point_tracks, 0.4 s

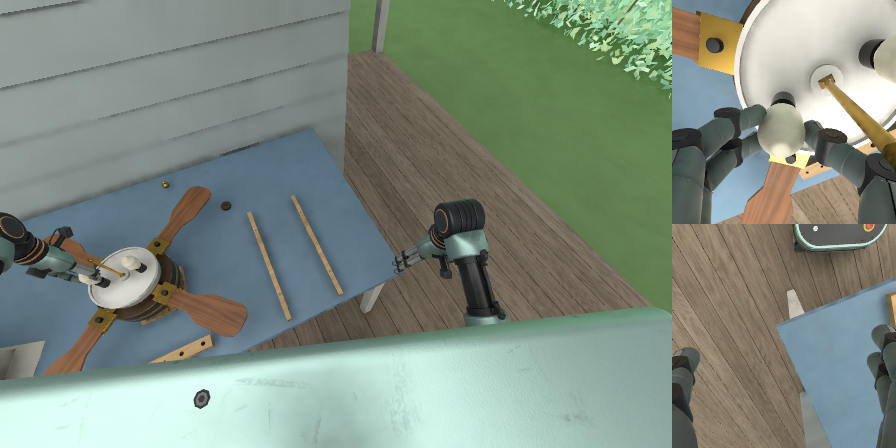R 237 106 713, 0 50 86, -99 9 -5, 126, tips 0 -75 146, 12 74 147, -12 74 147. L -664 139 705, -2 51 86, 99 11 -5, 25, tips 0 21 145, 12 -21 146, -12 -21 146. Base. Camera 916, 0 -50 -87
0: (437.5, 242.9, 0.609)
1: (448.9, 259.7, 0.717)
2: (396.1, 265.0, 0.709)
3: (0.000, -0.075, 0.146)
4: (0.012, 0.074, 0.147)
5: (-0.012, 0.074, 0.147)
10: (45.0, 257.4, 0.602)
11: (94.8, 276.2, 0.704)
12: (78.8, 274.2, 0.706)
13: (0.000, 0.021, 0.145)
14: (0.012, -0.021, 0.146)
15: (-0.012, -0.021, 0.146)
base: (0.000, 0.000, 0.000)

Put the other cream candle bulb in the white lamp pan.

0: (437.6, 242.9, 0.609)
1: (448.9, 259.7, 0.717)
2: (396.1, 265.0, 0.709)
10: (44.9, 258.0, 0.602)
11: (90.3, 278.3, 0.701)
12: (83.3, 272.5, 0.709)
13: (0.000, 0.007, 0.140)
14: (0.012, -0.009, 0.142)
15: (-0.012, -0.009, 0.142)
